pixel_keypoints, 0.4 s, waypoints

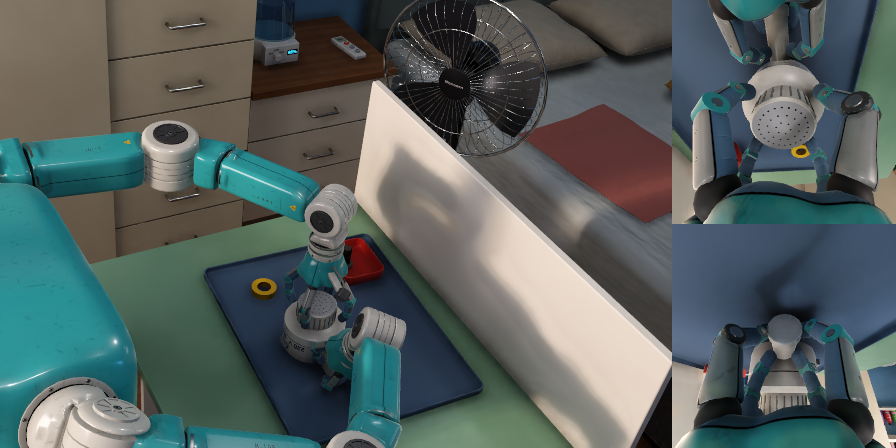R -5 248 1588, -33 37 87, -86 -50 -12, 32, tips 0 -23 123, 25 0 123, 0 22 122, -22 0 122. L -33 145 1597, -12 78 62, -40 53 -74, 81, tips 0 48 123, 47 0 123, 0 -47 123, -48 0 123. Base. Camera 2002, 12 -78 -62

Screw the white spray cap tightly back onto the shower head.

R520684501506718500488703502t500520490i472500485m500474485r526500485 L488544501493652501468592499t500501500i500500500m500500500r500500500 B500500500
